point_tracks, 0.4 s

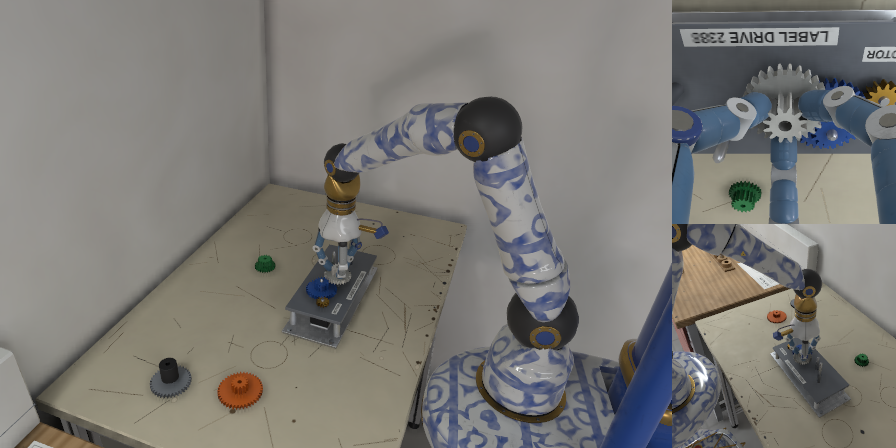R 4 94 1151, -4 85 53, -78 31 -55, 21, tips 0 -18 146, 17 9 146, -16 9 146. Base. Camera 785, 4 -85 -52
0: (339.3, 219.5, 1.087)
1: (344.3, 262.9, 1.162)
2: (329.6, 269.6, 1.140)
3: (0.000, -0.018, 0.146)
4: (0.017, 0.009, 0.146)
5: (-0.016, 0.009, 0.146)
base: (0.000, 0.000, 0.000)

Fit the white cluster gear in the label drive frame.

0: (339.1, 223.8, 1.093)
1: (341.3, 267.8, 1.164)
2: (332.0, 272.1, 1.150)
3: (0.000, -0.009, 0.142)
4: (0.009, 0.003, 0.142)
5: (-0.007, 0.002, 0.141)
